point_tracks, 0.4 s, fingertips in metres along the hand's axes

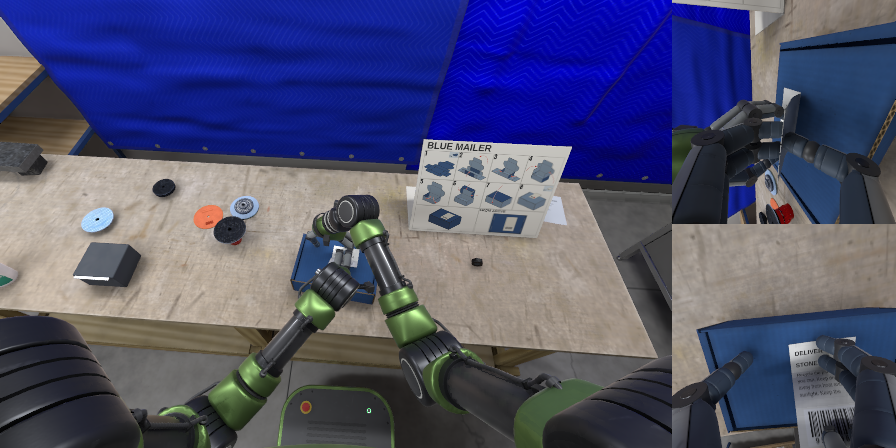R -14 64 905, 3 47 88, 98 15 -11, 70, tips 0 -43 145, 12 43 147, -12 45 146. L 22 103 849, 13 -38 92, -9 92 39, 0, tips 0 7 129, 12 -7 130, -12 -7 130. Base. Head 3 57. Camera 1793, 0 -54 -84
0: (328.4, 226.1, 0.799)
1: (315.3, 242.6, 0.910)
2: (345.5, 247.5, 0.900)
3 thumb: (0.000, -0.043, 0.145)
4 index: (0.012, 0.043, 0.147)
5 middle: (-0.012, 0.045, 0.146)
10: (337.4, 285.7, 0.739)
11: (342.6, 264.0, 0.852)
12: (343.3, 257.7, 0.845)
13 thumb: (0.000, 0.007, 0.129)
14 index: (0.012, -0.007, 0.130)
15 middle: (-0.012, -0.007, 0.130)
base: (0.000, 0.000, 0.000)
head: (0.050, 1.000)

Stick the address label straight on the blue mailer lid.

0: (328.9, 230.0, 0.813)
1: (316.4, 246.0, 0.924)
2: (346.2, 250.8, 0.913)
3 thumb: (0.000, -0.044, 0.146)
4 index: (0.012, 0.044, 0.147)
5 middle: (-0.012, 0.040, 0.148)
10: (337.4, 285.2, 0.739)
11: (342.7, 263.7, 0.852)
12: (343.4, 257.3, 0.845)
13 thumb: (0.000, 0.004, 0.128)
14 index: (0.012, -0.005, 0.129)
15 middle: (-0.012, -0.004, 0.128)
